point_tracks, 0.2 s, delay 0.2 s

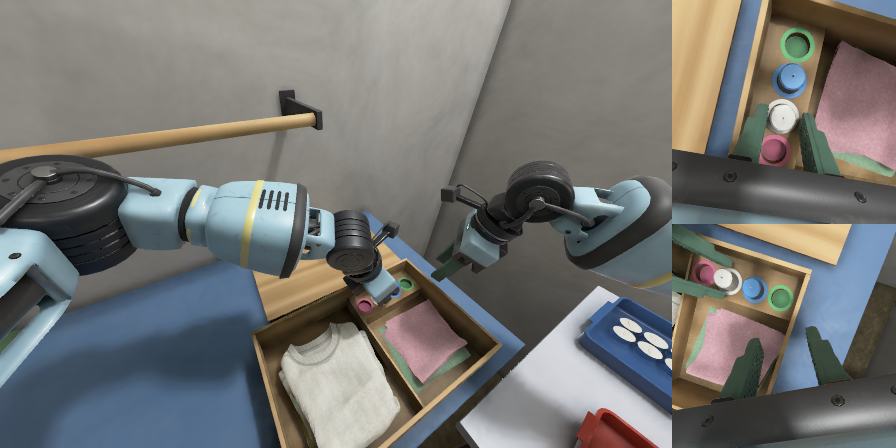R 216 86 460, -30 63 71, 50 -53 68, 44. L 95 145 487, 37 58 73, 50 54 -68, 32. Base. Head 0 38. Camera 481, 0 -79 -61
0: (486.1, 229.1, 0.374)
1: (437.5, 275.7, 0.438)
2: (443.1, 255.2, 0.482)
10: (363.7, 265.7, 0.400)
11: (386.6, 299.0, 0.470)
12: (371.4, 281.3, 0.505)
base: (0.000, 0.000, 0.000)
head: (0.001, 0.661)

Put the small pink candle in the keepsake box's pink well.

0: (488.7, 234.2, 0.360)
1: (438.6, 282.1, 0.423)
2: (443.6, 260.0, 0.467)
10: (358.0, 257.8, 0.375)
11: (383.4, 295.5, 0.443)
12: (367.2, 276.0, 0.481)
head: (0.001, 0.663)
